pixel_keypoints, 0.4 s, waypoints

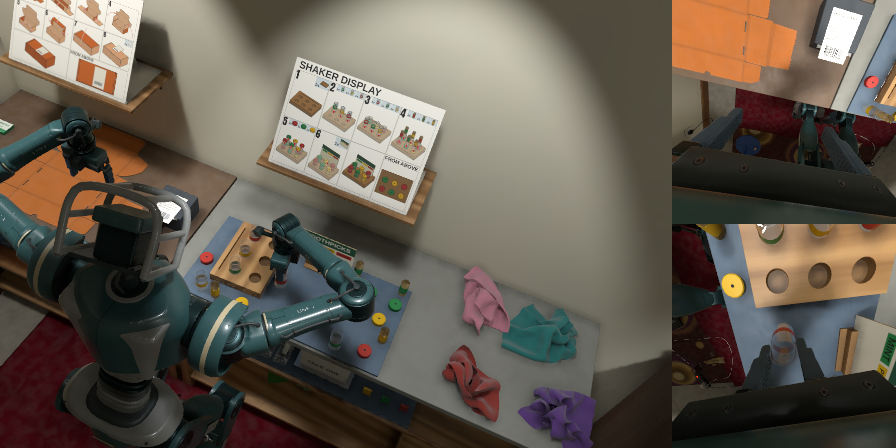R -157 139 1731, -12 63 77, 25 -73 64, 34. L -677 -124 1643, -12 63 77, 91 38 -16, 110. Base. Camera 1566, 12 -63 -77

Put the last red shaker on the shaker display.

R424518505420564506424547503 L248385500277445500238419500 B500500500
